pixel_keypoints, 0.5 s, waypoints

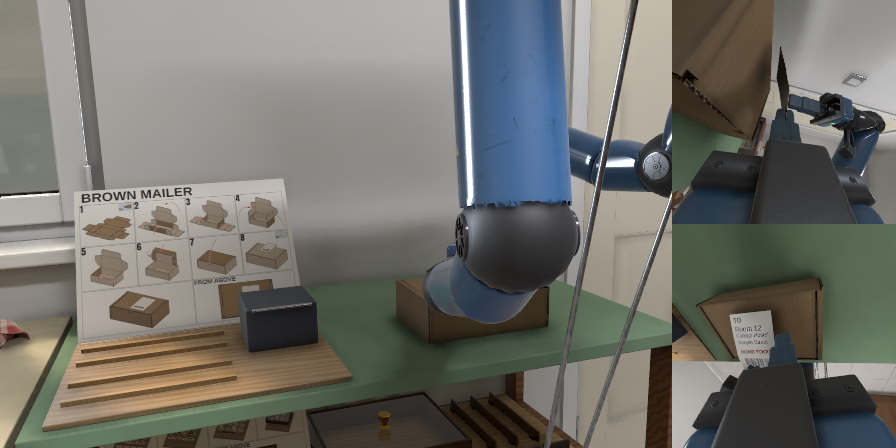R 301 37 1093, -14 99 3, 95 13 28, 0. L 245 70 1003, 39 -9 92, -6 -100 -7, 0. Base. Camera 376, -4 -98 -17

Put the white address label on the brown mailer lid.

R665435500651527500660529500 L624584505637560504637572504 B500500500
